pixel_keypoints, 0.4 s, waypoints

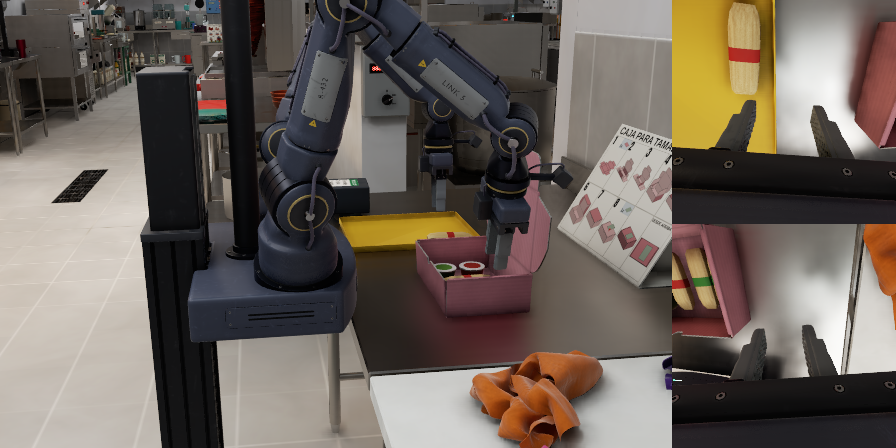R 265 50 1232, -1 85 52, 12 52 -85, 35. L 239 -47 1737, 2 99 17, 3 17 -99, 54. Base. Camera 1366, -2 -96 -28

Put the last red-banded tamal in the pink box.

R667449500 L612394530614471528609466527 B500500500
